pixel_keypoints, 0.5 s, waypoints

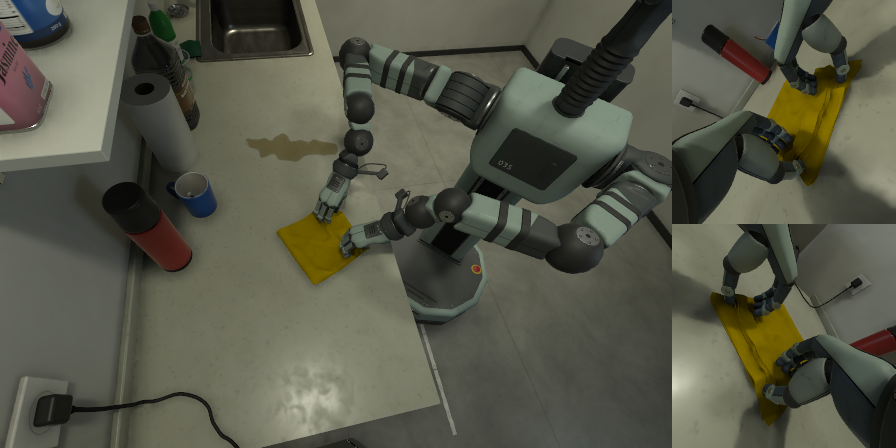R -11 -25 862, -14 58 80, -53 64 -56, 28, tips 13 19 104, 18 59 105, 3 60 105, -11 60 102. L 47 55 818, -21 51 84, 97 -2 26, 28, tips 12 -19 104, 17 -60 105, 3 -60 105, -11 -60 102. Camera 755, 7 -49 -87

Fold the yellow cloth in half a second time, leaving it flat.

R501438500499478498491492503t500501500i500500500m500500500r500500500 L529495499528532500507533501t500500500i500500500m500500500r500500500
